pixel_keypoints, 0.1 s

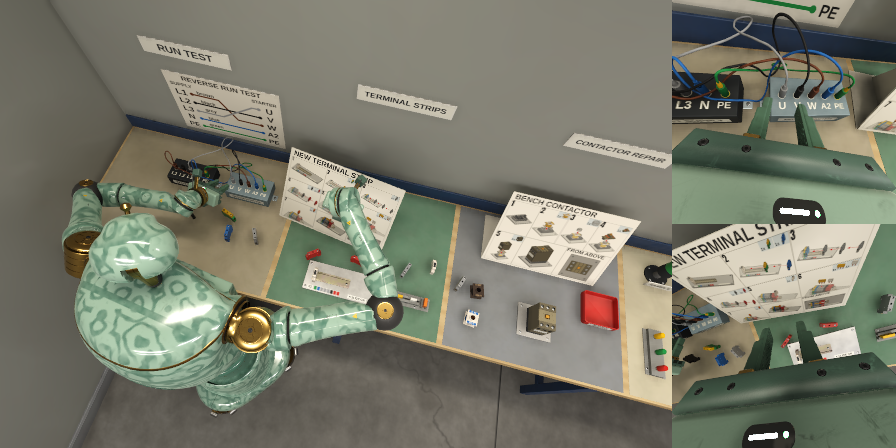R 18 -48 1234, -2 4 100, 92 39 0, 34. L -424 -143 1466, 32 -37 87, 90 42 -15, 33. Base. Camera 1415, 4 -41 -91

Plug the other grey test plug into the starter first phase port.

R506471500 L357453459386450465368436468 B500500500
